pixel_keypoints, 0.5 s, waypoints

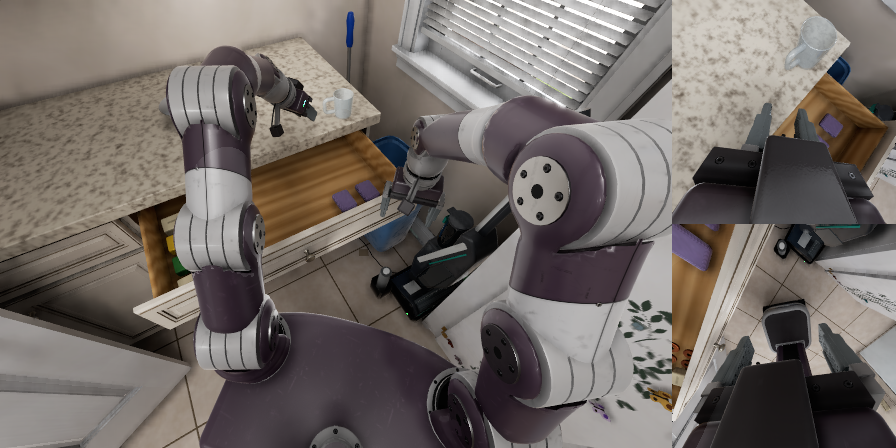R 164 -22 640, 0 55 83, 96 23 -15, 94. L -85 -315 780, 32 -4 95, 88 39 -28, 35. Camera 737, 0 -55 -83

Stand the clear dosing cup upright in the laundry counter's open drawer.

R582432500 L457311550484335541468327540
